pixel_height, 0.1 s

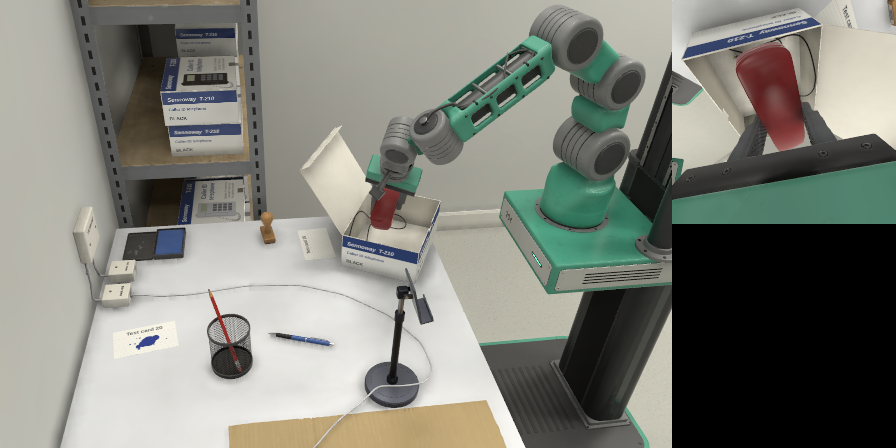R 140 765 1192, 0 85 53, -95 -17 26, 48. Camera 936, 1 58 82, 100 -3 0

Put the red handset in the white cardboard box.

R390197156500508499490
